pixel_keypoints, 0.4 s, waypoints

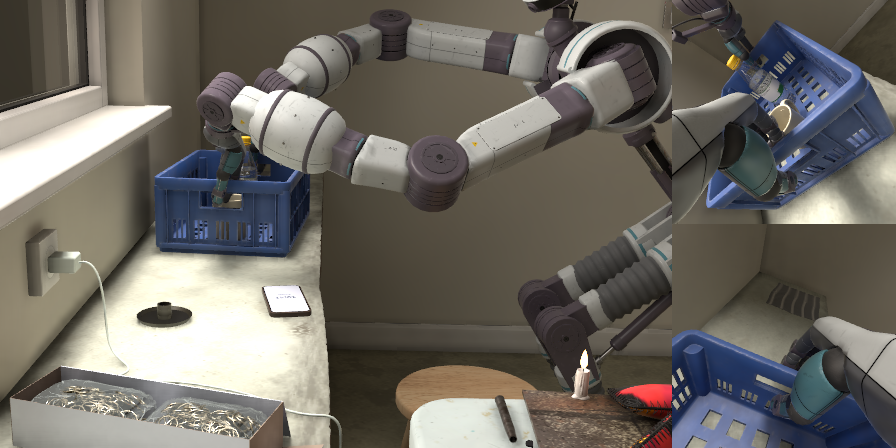R -214 -150 2274, -26 93 26, 9 -24 97, 25, tips 22 35 153, 30 81 154, 6 81 154. L -250 -62 1898, -26 93 25, -9 23 -97, 26, tips 22 -35 153, 30 -81 154, 6 -82 154. Camera 1181, 2 -97 -24

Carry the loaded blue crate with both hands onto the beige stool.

R428347500417414503419411497t499508500i500492500m500492500 L398378500383458503387454497t500494500i500506500m500506500
